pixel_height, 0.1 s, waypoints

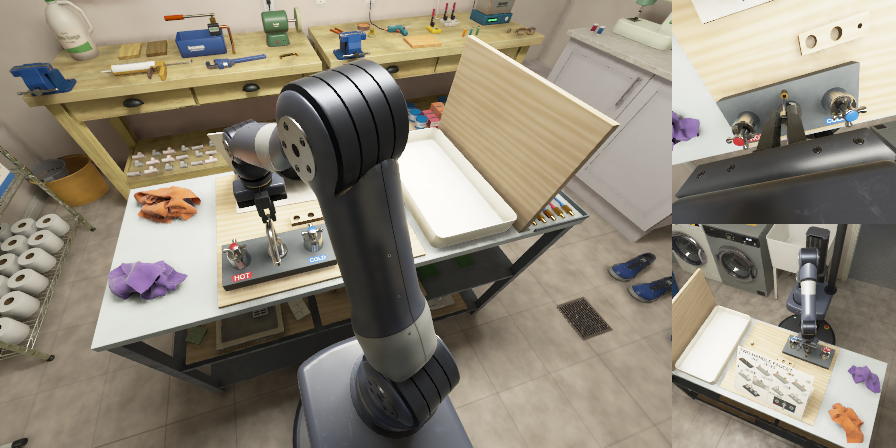R -171 539 449, 0 100 -1, 96 0 29, 12. Base. Head -17 52. Camera 682, 0 79 62, 100 0 0

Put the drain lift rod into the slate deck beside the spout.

R269217137500500499497 B501500500 E501500
